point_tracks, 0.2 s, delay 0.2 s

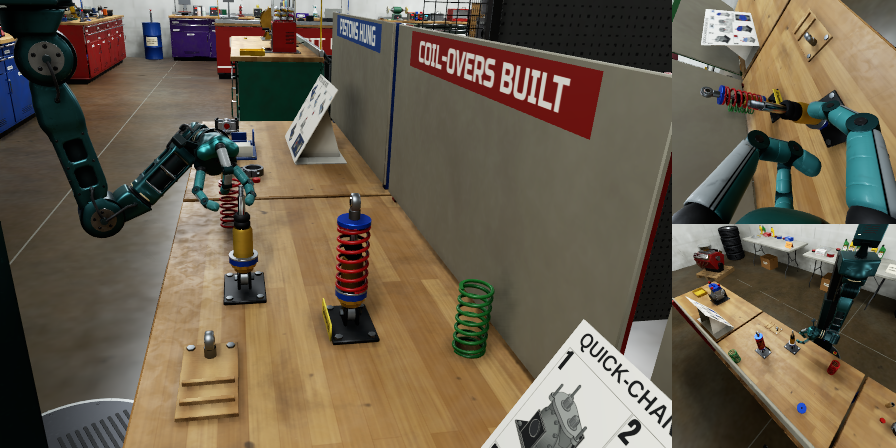R -206 -58 1121, 41 77 -49, -27 62 74, 57, tips 0 30 107, 35 20 152, -35 20 153. Base. Camera 566, 3 -93 -38
0: (213.3, 151.3, 1.179)
1: (234.5, 180.9, 1.092)
2: (229.1, 206.2, 1.149)
3: (0.000, 0.030, 0.107)
4: (0.035, 0.020, 0.152)
5: (-0.035, 0.020, 0.153)
base: (0.000, 0.000, 0.000)

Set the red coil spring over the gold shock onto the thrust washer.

0: (212.1, 148.2, 1.187)
1: (234.0, 184.8, 1.118)
2: (230.1, 199.1, 1.153)
3: (0.000, -0.015, 0.145)
4: (0.028, 0.016, 0.152)
5: (-0.028, 0.016, 0.153)
